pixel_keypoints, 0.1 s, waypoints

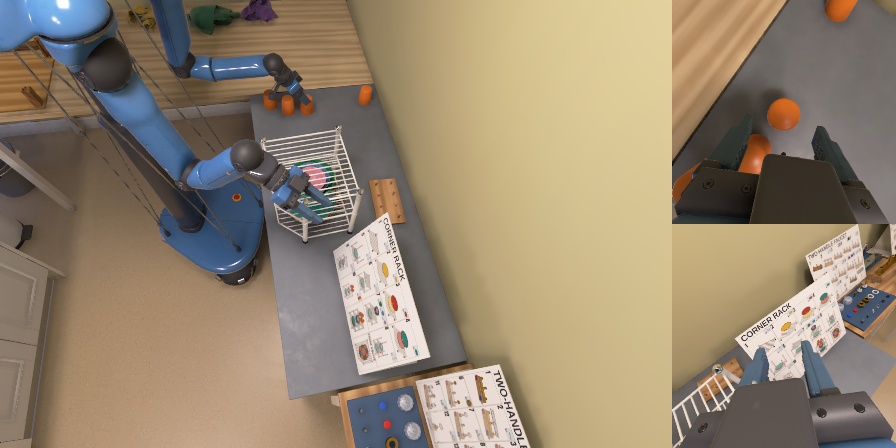R -37 -33 893, 76 55 35, -40 81 -43, 44. L -145 -537 1469, 35 14 93, 56 76 -33, 78. Base. Camera 1997, 7 -44 -90

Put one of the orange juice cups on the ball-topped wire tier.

R446437500490464500479494500 L455293531475326528462304529 B500500500
